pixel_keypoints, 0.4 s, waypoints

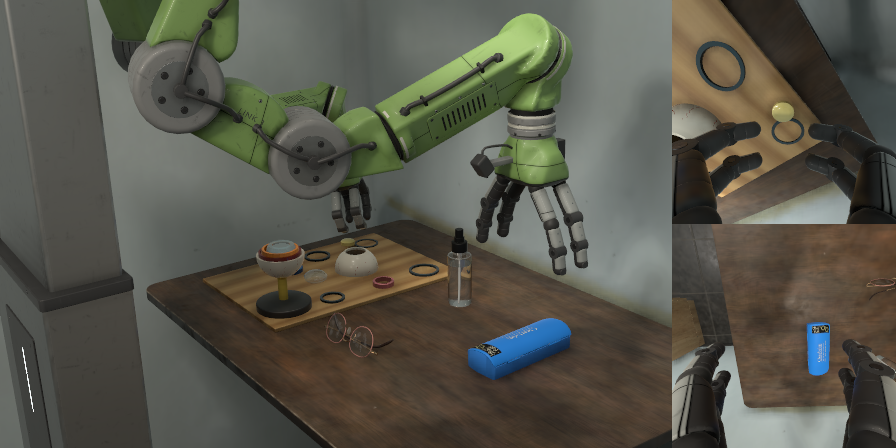R 253 28 1264, 5 94 32, -52 -25 82, 126, tips 18 -74 147, 18 74 147, -18 74 147, -18 -74 147. L 42 6 1922, 23 93 29, 16 -33 93, 46, tips 18 31 131, 18 -31 131, -18 -31 131, -18 31 131. Base. Camera 679, -5 -94 -33

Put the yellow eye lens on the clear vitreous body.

R693399500 L507440504522517502519531507t500494499i500507498m500506498r500492498 B500500500
